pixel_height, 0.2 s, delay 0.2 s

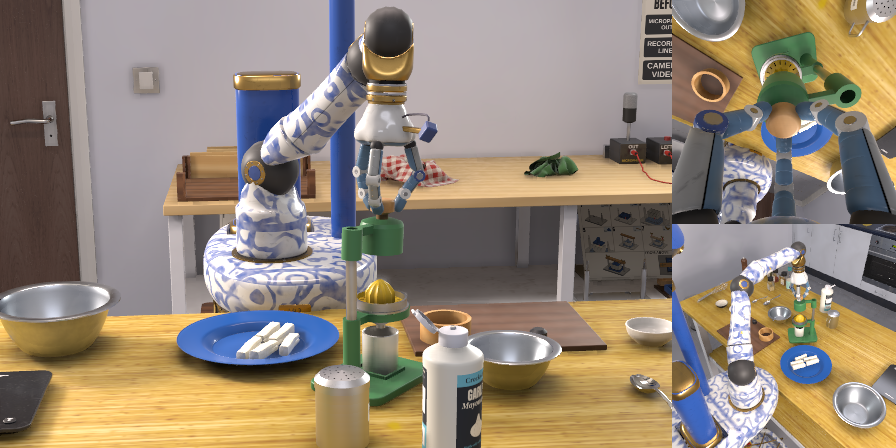R 66 361 1610, -4 100 -5, -98 -5 -18, 28, tips 0 -22 146, 18 11 146, -19 11 146. Base. Camera 641, 0 24 97, 100 1 0

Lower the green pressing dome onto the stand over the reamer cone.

R382205275500500500485t500515494i480488489m519487489 B500500500
